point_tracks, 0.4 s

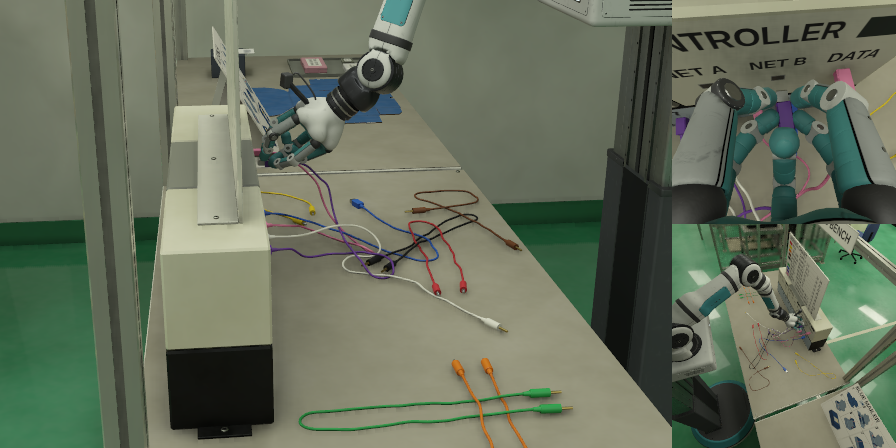R -112 -118 1865, -75 59 30, 55 32 77, 24, tips 0 -25 147, 23 -8 147, 10 11 147, 13 -17 93, -9 -7 144. Base. Camera 716, 0 -94 -35
0: (323.0, 117.9, 1.829)
1: (266.7, 154.2, 1.848)
2: (281.3, 163.0, 1.882)
3: (0.000, -0.025, 0.147)
4: (0.023, -0.008, 0.147)
5: (0.010, 0.011, 0.147)
6: (0.013, -0.017, 0.093)
7: (-0.009, -0.007, 0.144)
base: (0.000, 0.000, 0.000)

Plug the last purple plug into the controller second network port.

0: (322.6, 117.6, 1.829)
1: (269.2, 155.7, 1.854)
2: (278.0, 161.1, 1.875)
3: (0.000, -0.021, 0.147)
4: (0.019, -0.007, 0.147)
5: (0.000, 0.001, 0.139)
6: (0.013, -0.017, 0.094)
7: (0.003, 0.001, 0.135)
